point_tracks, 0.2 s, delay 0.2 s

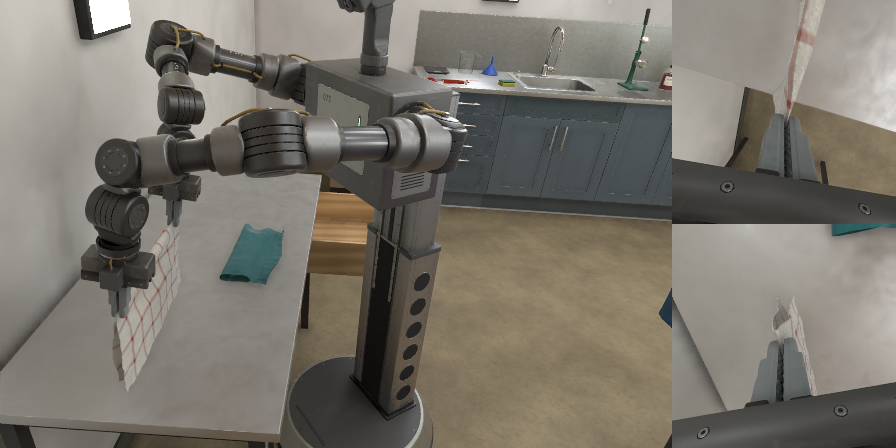R -395 -8 1209, -19 86 47, 98 16 9, 3. L -395 156 908, -19 86 48, 98 17 9, 3. Base. Camera 1631, 5 -88 -48
0: (174.4, 174.7, 1.153)
1: (167.8, 218.8, 1.208)
2: (177.3, 220.4, 1.210)
10: (117.9, 254.0, 0.851)
11: (125.5, 309.4, 0.909)
12: (112.7, 307.5, 0.907)
base: (0.000, 0.000, 0.000)

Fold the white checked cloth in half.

0: (174.0, 174.0, 1.152)
1: (166.6, 217.9, 1.207)
2: (177.1, 219.7, 1.210)
10: (116.6, 253.4, 0.849)
11: (124.8, 309.3, 0.907)
12: (110.6, 307.2, 0.904)
